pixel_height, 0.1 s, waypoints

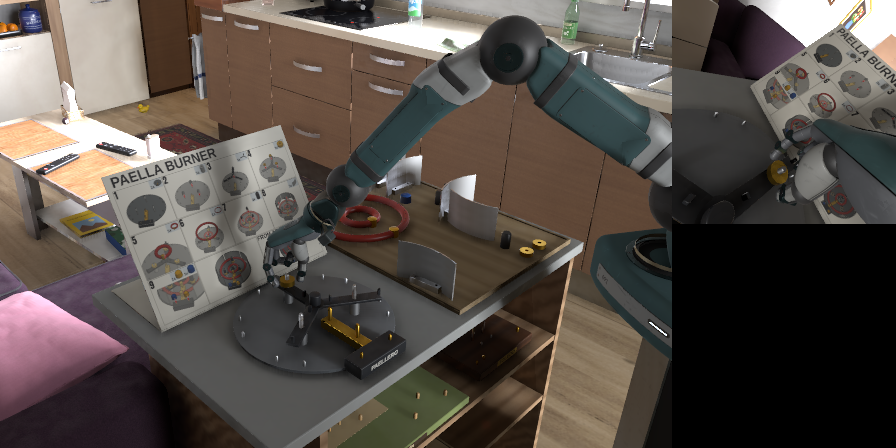R -87 687 1089, 0 100 0, -94 0 33, 11, tips -2 29 124, 31 66 125, 7 44 70. Base. Camera 751, 0 46 89, 100 -1 0

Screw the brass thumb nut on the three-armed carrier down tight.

R287277064500500500489t506512499i495489498m500500498 B500500500
